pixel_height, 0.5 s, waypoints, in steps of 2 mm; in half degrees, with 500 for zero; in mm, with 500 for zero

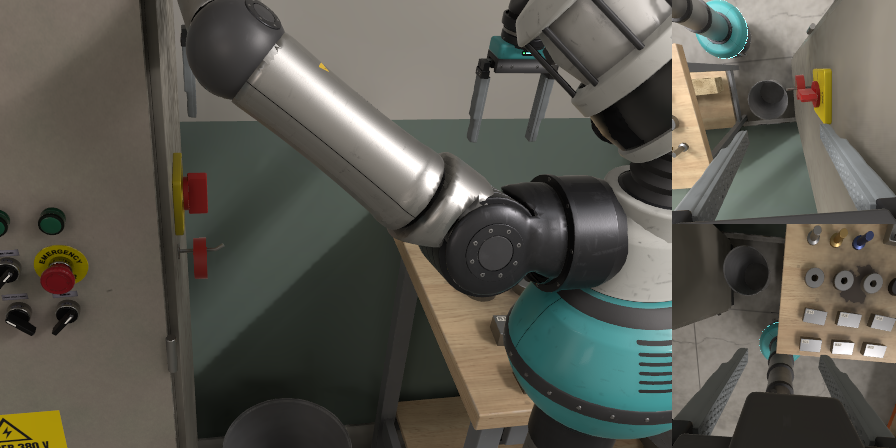R 276 429 909, 0 100 0, 98 0 18, 80. L -118 396 860, 0 100 0, -98 0 -18, 80. Camera 1739, 4 56 83, 100 -7 0

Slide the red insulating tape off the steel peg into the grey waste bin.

L255134654466555520500
